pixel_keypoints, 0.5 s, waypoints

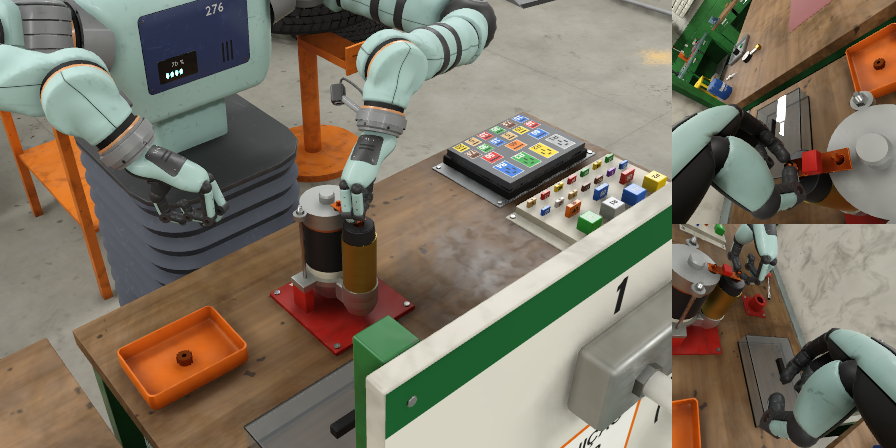R -168 3 911, 4 80 60, 98 9 -18, 6, tips 14 26 91, 15 52 91, 5 37 62. L 30 -9 1025, 3 80 60, 36 -57 74, 0, tips 14 -29 91, 15 -48 92, 6 -36 62. Base. Camera 795, -3 -80 -60

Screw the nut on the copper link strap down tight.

R341372500345501500370505499t500500500i500500500m500500499 L520374501525486499518495504t501495497i502507497m500500498 B500500500
